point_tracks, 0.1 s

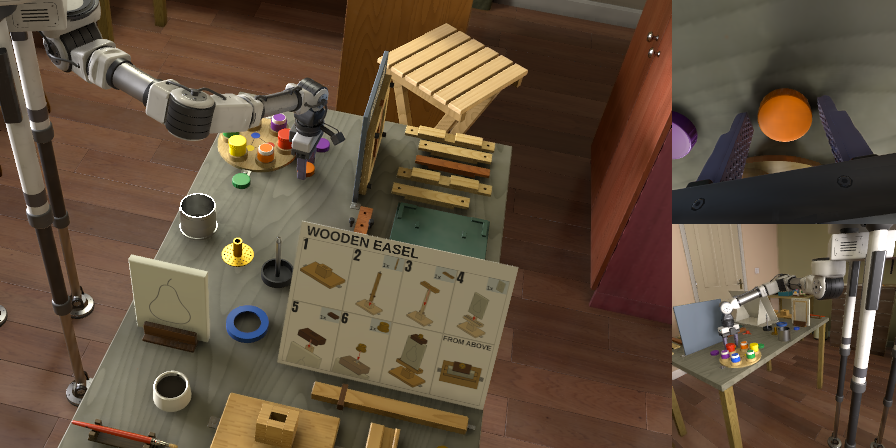R -76 -146 2168, -8 71 70, -32 65 -69, 59. Base. Camera 1452, 8 -70 -71
0: (307.8, 128.3, 2.084)
1: (310.4, 156.3, 2.195)
2: (299.8, 175.0, 2.141)
base: (0.000, 0.000, 0.000)

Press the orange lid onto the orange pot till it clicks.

0: (307.3, 128.6, 2.083)
1: (308.5, 159.0, 2.187)
2: (301.1, 172.1, 2.149)
